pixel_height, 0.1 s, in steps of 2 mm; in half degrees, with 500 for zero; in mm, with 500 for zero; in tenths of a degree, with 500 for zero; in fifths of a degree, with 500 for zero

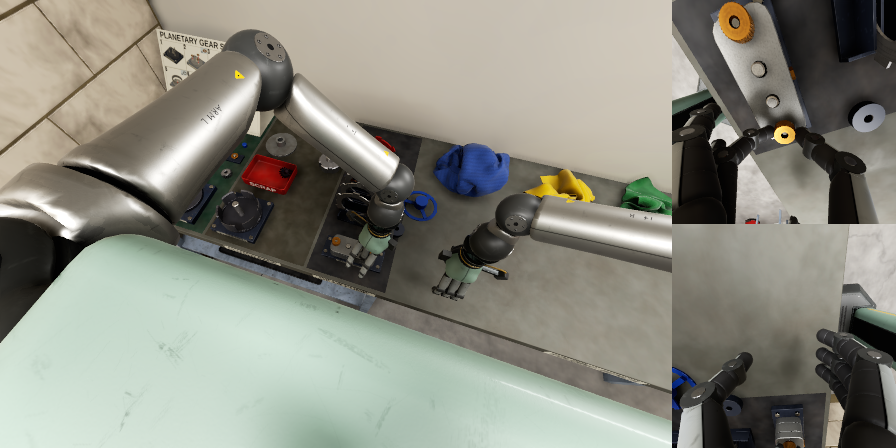R 303 704 209, 0 100 0, -32 0 -95, 73, tips 0 -46 145, 23 45 147, 0 45 147, -23 45 147. L 105 704 283, 1 100 0, 69 -1 72, 20, tips 0 21 145, 23 -77 145, 0 -18 146, -23 -77 145. Base. Head 19 62. Camera 1637, 0 88 47, 100 0 0

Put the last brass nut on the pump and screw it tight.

R446275467500500500501t500500500i500500500m500500500r500500500 L372250467501552500485t500493498i500499500m500510496r500500500 B500500500
